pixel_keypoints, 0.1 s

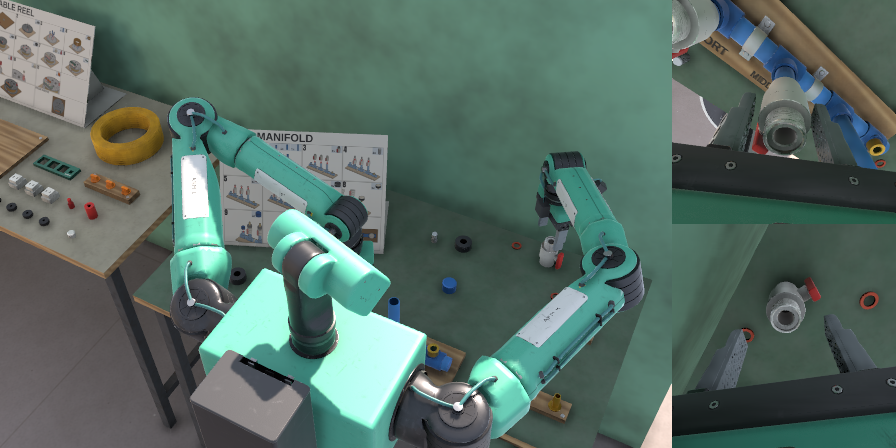R 510 22 1824, 5 69 72, 24 69 -68, 72. L 26 135 1656, 4 70 71, 100 -3 -3, 52. Base. Camera 1443, -5 -70 -71

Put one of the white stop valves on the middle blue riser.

R721469508705502507721543507 L509536501530591501494592501
